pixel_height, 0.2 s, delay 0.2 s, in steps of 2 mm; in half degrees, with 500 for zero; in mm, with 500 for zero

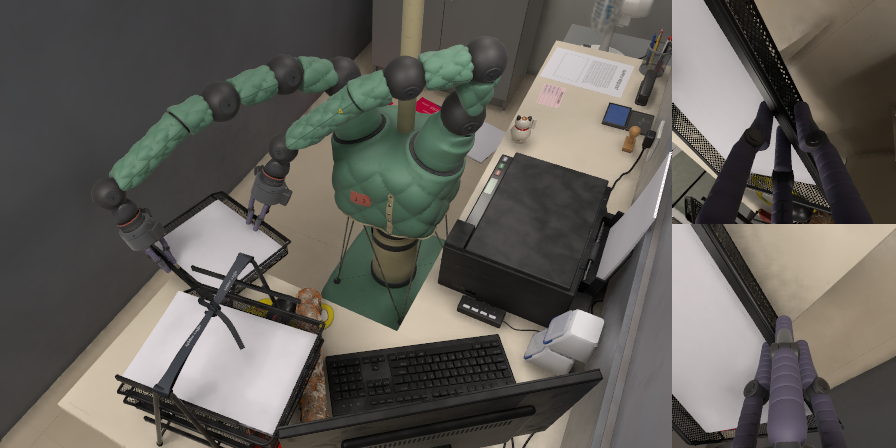R -480 1155 908, 34 93 -14, -68 14 -72, 23. L -264 1158 1047, -40 89 -23, 61 44 65, 22. Camera 1948, -3 75 67, 100 4 0

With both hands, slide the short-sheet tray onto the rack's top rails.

R166265394499499500531 L255222393500501500478
